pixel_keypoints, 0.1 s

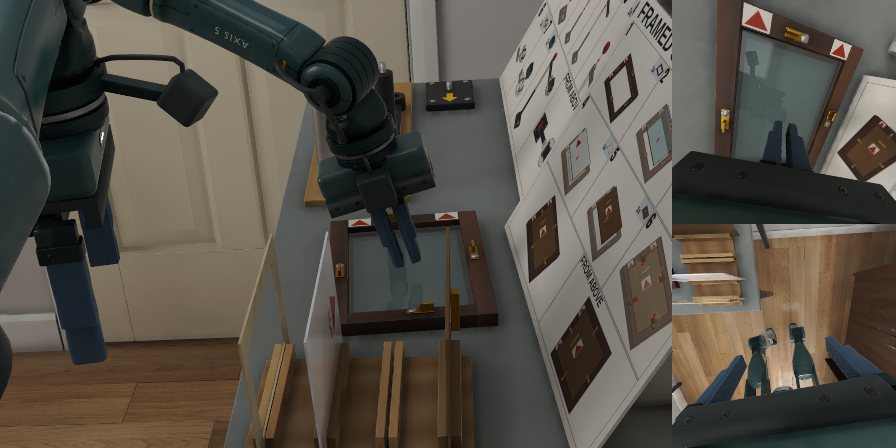R -157 44 718, 9 88 47, 11 46 -88, 110. L 72 29 1166, 33 83 45, 94 -29 -16, 8. Base. Camera 1415, -9 -88 -47

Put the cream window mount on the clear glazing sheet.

R221346500 L519348471573494472532510474
